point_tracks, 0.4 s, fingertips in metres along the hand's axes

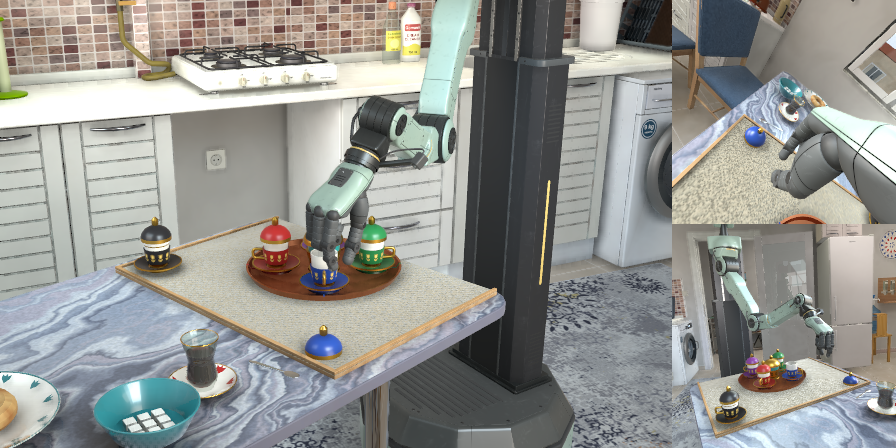R 8 61 1457, -2 95 31, -69 21 -69, 8, tips 19 37 148, 21 76 150, 8 52 89, -13 48 80. Base. Camera 671, 0 -94 -33
0: (340.9, 191.9, 1.419)
1: (344.9, 255.7, 1.467)
2: (333.7, 259.6, 1.447)
3 thumb: (0.019, 0.037, 0.148)
4 index: (0.021, 0.076, 0.150)
5 middle: (0.008, 0.052, 0.089)
6 ring: (-0.013, 0.048, 0.080)
base: (0.000, 0.000, 0.000)

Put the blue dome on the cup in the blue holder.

0: (329.4, 216.3, 1.355)
1: (333.6, 282.6, 1.401)
2: (321.5, 287.0, 1.381)
4 index: (0.020, 0.076, 0.150)
5 middle: (0.008, 0.053, 0.089)
6 ring: (-0.013, 0.049, 0.080)
